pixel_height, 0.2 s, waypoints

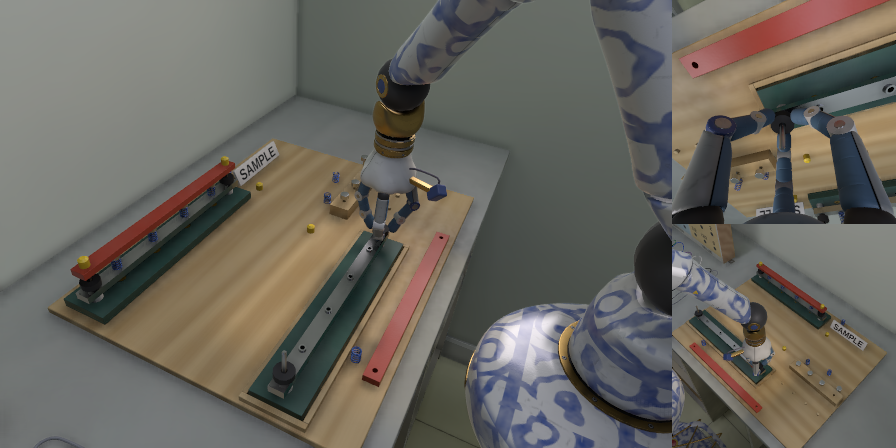R 108 495 647, 0 100 0, -96 0 -27, 23, tips 0 -21 146, 17 8 146, -17 10 146. Base. Camera 564, 4 61 79, 100 -6 0

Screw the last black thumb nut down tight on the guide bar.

R380226069500563500484t500509496i488495494m514492493
